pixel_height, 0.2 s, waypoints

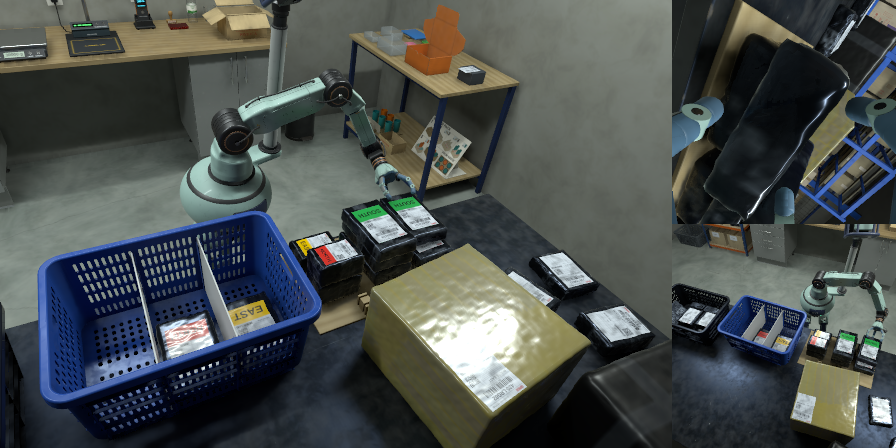R 313 1003 1406, 40 35 -85, 15 -94 -31, 104, tips 0 -60 147, 52 30 147, -52 30 147. Base. Camera 1104, 5 63 77, 100 -8 0

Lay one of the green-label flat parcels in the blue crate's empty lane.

R400201101499499499501t500500500i500500500m500500500 B500500500
